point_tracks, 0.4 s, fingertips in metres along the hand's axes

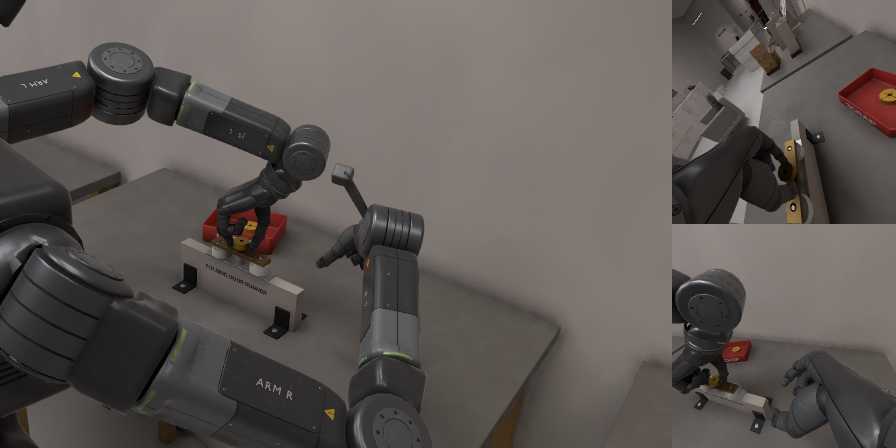R -5 49 1175, -64 43 64, 54 -35 77, 21, tips 15 22 125, 15 72 126, 6 44 74, -10 40 66, -21 39 60. L -163 30 1308, -10 87 47, 97 20 -16, 13, tips 15 -27 124, 15 -67 126, 7 -44 74, -10 -40 66, -21 -39 60. Base. Camera 787, 10 -88 -47
0: (383.8, 220.9, 1.098)
1: (324.4, 259.3, 1.159)
2: (338.5, 249.4, 1.191)
3 thumb: (0.015, 0.022, 0.125)
4 index: (0.015, 0.072, 0.126)
5 middle: (0.006, 0.044, 0.074)
6 ring: (-0.010, 0.040, 0.066)
7 little: (-0.021, 0.039, 0.060)
10: (244.1, 178.0, 1.251)
11: (250.1, 242.5, 1.305)
12: (231.9, 238.6, 1.310)
13 thumb: (0.015, -0.027, 0.124)
14 index: (0.015, -0.067, 0.126)
15 middle: (0.007, -0.044, 0.074)
16 ring: (-0.010, -0.040, 0.066)
17 little: (-0.021, -0.039, 0.060)
base: (0.000, 0.000, 0.000)

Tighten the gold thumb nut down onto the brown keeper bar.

0: (383.6, 220.2, 1.097)
1: (324.2, 258.9, 1.158)
2: (338.4, 248.9, 1.190)
7 little: (-0.022, 0.039, 0.059)
10: (244.2, 177.1, 1.251)
11: (243.8, 242.3, 1.301)
12: (238.4, 237.0, 1.315)
13 thumb: (0.017, -0.051, 0.116)
14 index: (0.019, -0.041, 0.116)
15 middle: (0.007, -0.044, 0.071)
16 ring: (-0.010, -0.040, 0.063)
17 little: (-0.021, -0.039, 0.057)
